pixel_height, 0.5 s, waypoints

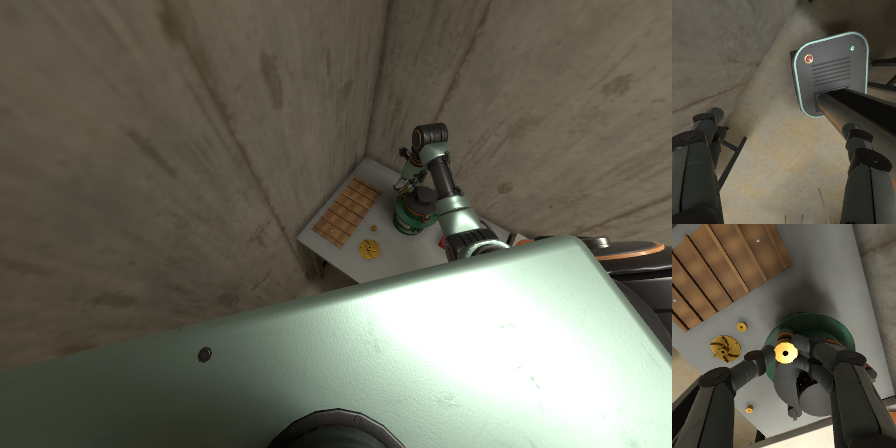R 248 671 465, 0 100 0, 88 0 48, 15, tips 0 -17 145, 12 16 146, -12 15 146. L -272 813 -107, 0 100 0, 100 0 -4, 126, tips 0 75 146, 12 -74 147, -12 -74 147. Base. Camera 867, 0 90 44, 100 0 0

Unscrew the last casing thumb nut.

R405188197500367500485t500510496i500492497m500492497 L246370053t500500500i500500500m500500500 B500500500
